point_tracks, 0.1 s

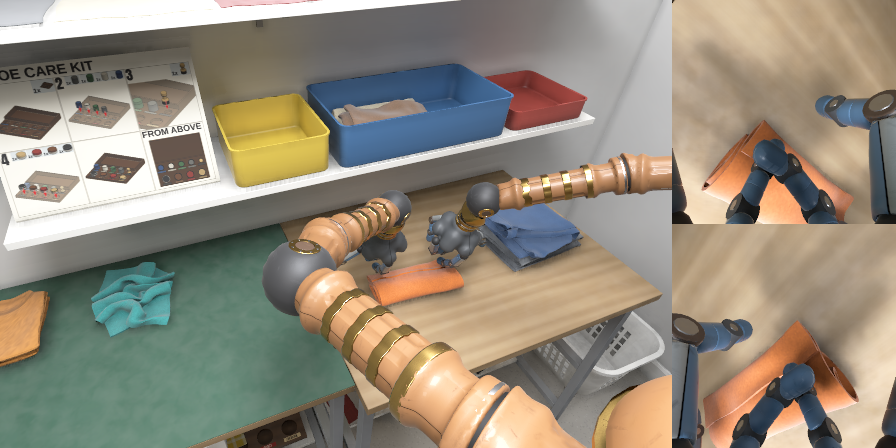R 298 90 1242, -17 52 84, 31 84 -45, 53, tips 0 -60 179, 139 0 161, 0 12 179, 22 0 137. L 109 104 1222, -7 50 87, -31 -84 45, 53, tips 0 60 179, 139 0 161, 0 -13 179, 22 0 137. Base. Camera 920, 1 -77 -64
0: (455.3, 233.5, 1.142)
1: (433.2, 243.5, 1.259)
2: (443.8, 265.3, 1.226)
3: (0.000, -0.060, 0.179)
4: (0.139, 0.000, 0.161)
5: (0.000, 0.012, 0.179)
6: (0.022, 0.000, 0.137)
10: (380.4, 240.2, 1.118)
11: (369.0, 248.7, 1.238)
12: (377.9, 271.2, 1.205)
13: (0.000, 0.060, 0.179)
14: (0.139, 0.000, 0.161)
15: (0.000, -0.013, 0.179)
16: (0.022, 0.000, 0.137)
base: (0.000, 0.000, 0.000)

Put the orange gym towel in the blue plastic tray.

0: (453.6, 229.9, 1.145)
1: (431.6, 239.4, 1.263)
2: (441.9, 261.3, 1.231)
6: (0.022, 0.000, 0.138)
10: (379.4, 237.7, 1.119)
11: (368.1, 245.9, 1.240)
12: (376.8, 268.3, 1.208)
13: (0.000, 0.059, 0.179)
15: (0.000, -0.012, 0.179)
16: (0.023, 0.000, 0.137)
